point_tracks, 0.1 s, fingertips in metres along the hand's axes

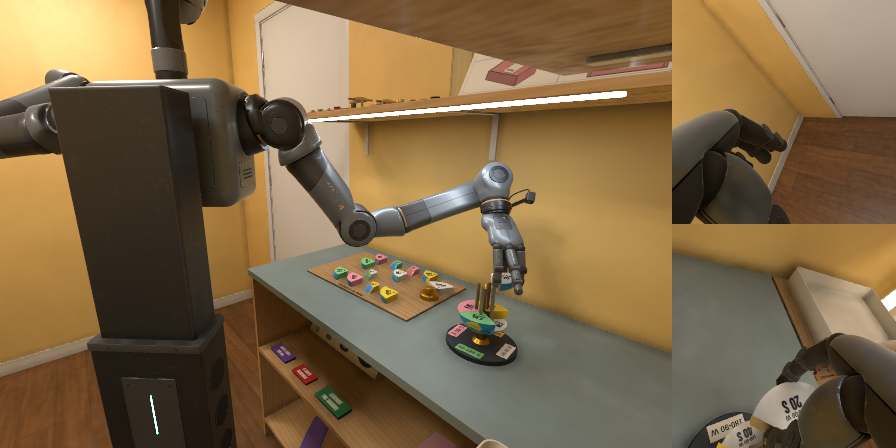R 385 114 755, 5 95 32, -14 32 -94, 72, tips 17 33 123, 27 88 125, 6 153 101, -16 87 121. L -755 -244 1107, 2 97 25, -6 25 -97, 96, tips 17 13 122, 29 -106 123, 6 -107 125, -18 -107 121. Base. Camera 495, -1 -97 -25
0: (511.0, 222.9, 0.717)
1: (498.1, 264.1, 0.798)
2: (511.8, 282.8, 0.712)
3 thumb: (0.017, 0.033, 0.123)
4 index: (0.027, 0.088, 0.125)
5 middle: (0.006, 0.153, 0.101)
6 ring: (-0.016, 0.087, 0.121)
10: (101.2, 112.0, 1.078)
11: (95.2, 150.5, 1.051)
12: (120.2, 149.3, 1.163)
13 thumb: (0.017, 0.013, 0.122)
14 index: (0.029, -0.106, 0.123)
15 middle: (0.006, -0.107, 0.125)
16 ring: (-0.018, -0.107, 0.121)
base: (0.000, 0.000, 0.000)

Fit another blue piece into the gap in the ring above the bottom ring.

0: (509.2, 225.9, 0.721)
1: (497.2, 268.3, 0.794)
2: (508.7, 283.9, 0.721)
3 thumb: (0.018, 0.039, 0.121)
4 index: (0.026, 0.082, 0.125)
6 ring: (-0.016, 0.086, 0.121)
10: (101.3, 112.0, 1.078)
11: (95.3, 150.5, 1.052)
12: (120.3, 149.3, 1.164)
